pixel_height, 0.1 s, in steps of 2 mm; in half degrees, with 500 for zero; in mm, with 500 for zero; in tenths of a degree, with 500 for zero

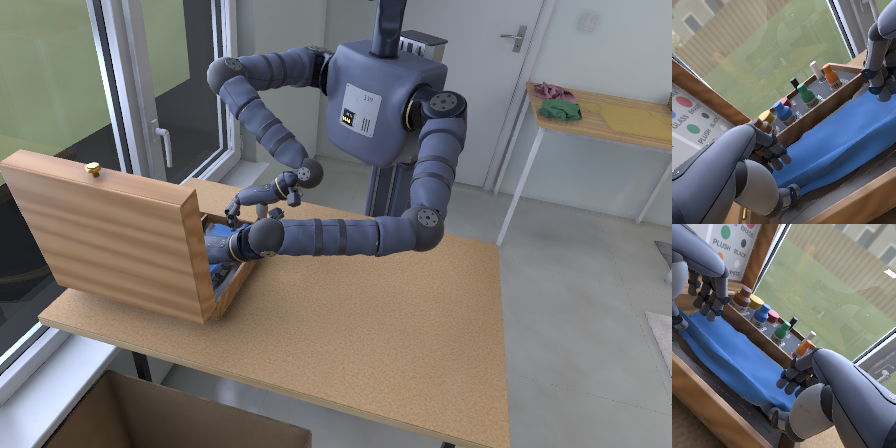R -170 689 920, -28 96 -7, -96 -28 2, 26, tips 15 27 124, 21 67 126, 4 67 126, -12 68 121, -28 70 109. L -220 690 752, -25 96 11, 92 27 -28, 26, tips 15 -26 124, 21 -68 125, 4 -67 125, -12 -68 122, -28 -69 109. Base. Camera 1569, 5 58 81, 100 -9 0

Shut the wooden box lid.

R242227441500500499501t500500500i500500500m500500499r500500500l500500500 L207270440500500499500t500500500i500499500m500500500r500500500l499499501 B500500500
